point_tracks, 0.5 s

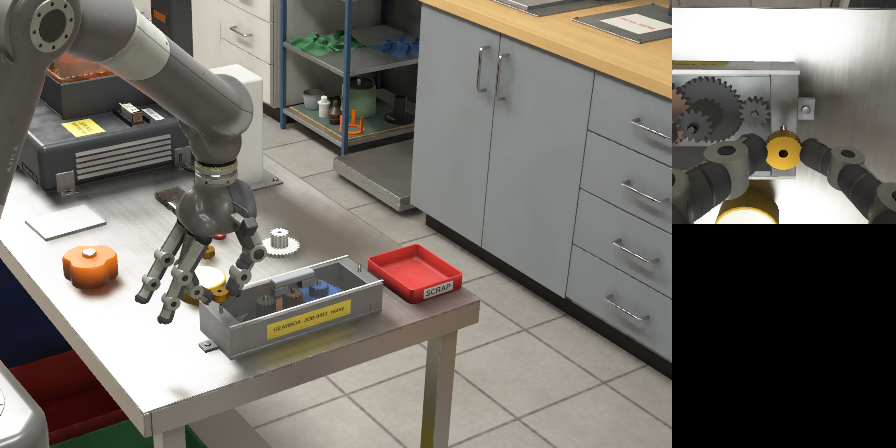R -173 93 1656, -3 90 44, -86 21 -47, 21, tips 0 -24 175, 30 98 176, 0 21 178, -30 107 171. Camera 919, 2 -90 -44
0: (216.4, 212.6, 1.603)
1: (230.8, 282.4, 1.666)
2: (205.4, 288.9, 1.647)
3: (0.000, -0.024, 0.175)
4: (0.030, 0.098, 0.176)
5: (0.000, 0.021, 0.178)
6: (-0.030, 0.107, 0.171)

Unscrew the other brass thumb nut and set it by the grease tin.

0: (194.7, 194.2, 1.654)
1: (205.6, 266.4, 1.706)
2: (188.4, 265.0, 1.708)
3: (0.000, -0.016, 0.173)
5: (0.000, 0.008, 0.174)
